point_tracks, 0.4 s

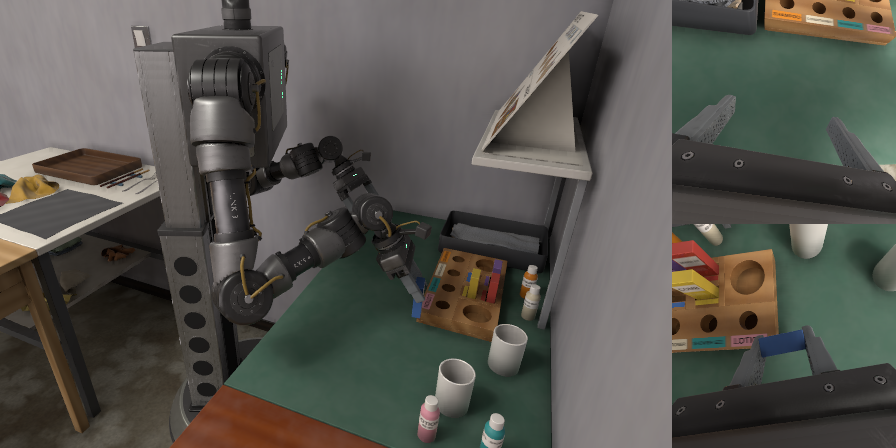R 183 144 958, 52 82 25, -26 43 -86, 43. L 97 -43 1289, 54 84 2, -54 37 -75, 110. Base. Camera 668, 1 -89 -45
0: (391.9, 244.7, 0.929)
1: (420.1, 280.8, 0.986)
2: (417.3, 296.9, 0.931)
10: (345.7, 174.0, 1.286)
11: (356.6, 216.3, 1.240)
12: (378.1, 201.0, 1.338)
base: (0.000, 0.000, 0.000)

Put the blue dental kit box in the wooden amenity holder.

0: (409.9, 232.6, 0.972)
1: (436.0, 269.3, 1.025)
2: (433.0, 282.8, 0.975)
10: (345.9, 174.0, 1.286)
11: (356.7, 216.3, 1.240)
12: (378.3, 201.0, 1.338)
